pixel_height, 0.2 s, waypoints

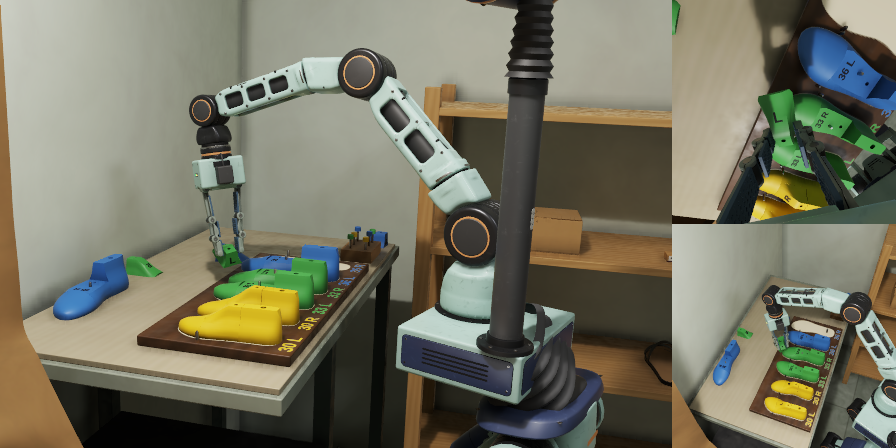R -213 385 1496, 15 98 -12, 90 -9 44, 31. Base. Camera 507, 1 22 98, 100 -3 0

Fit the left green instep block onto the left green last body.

R237244127491475494470 B500500500
